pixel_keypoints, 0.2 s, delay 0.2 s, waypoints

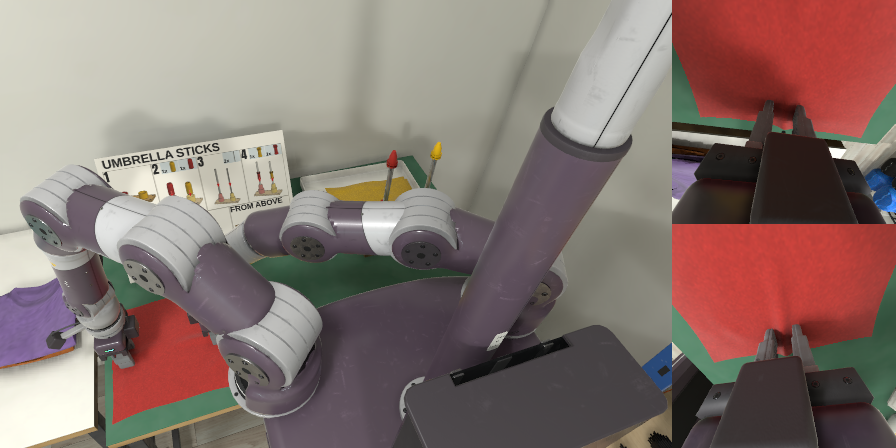R -260 239 996, -5 68 73, -29 -71 64, 24. L -441 273 952, -5 67 74, 30 71 -63, 30. Base. Camera 1680, 5 -68 -74

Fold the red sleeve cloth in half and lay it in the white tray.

R373616501383670505380651498 L273649503291704507291681497 B500500500
